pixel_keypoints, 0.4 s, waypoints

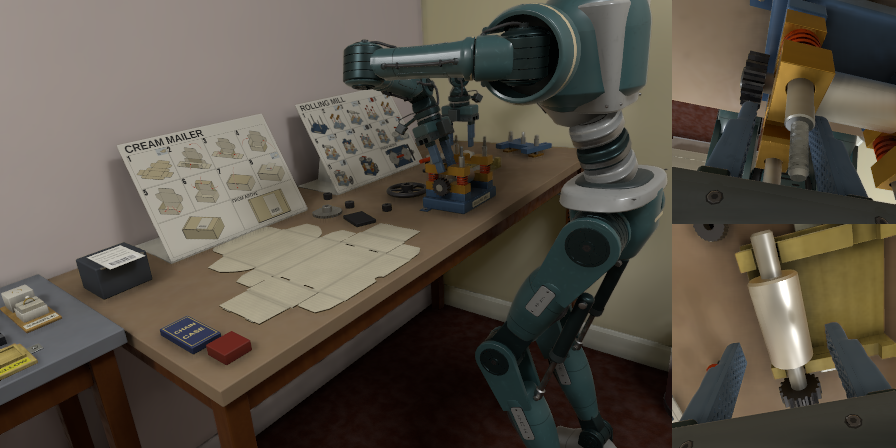R 410 -268 1727, 11 94 34, 73 16 -67, 63. L 287 -151 1368, 36 93 9, 68 -32 66, 42. Base. Camera 471, -10 -93 -34

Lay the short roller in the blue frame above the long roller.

R622347511613400511634403511 L592347500 B500500500
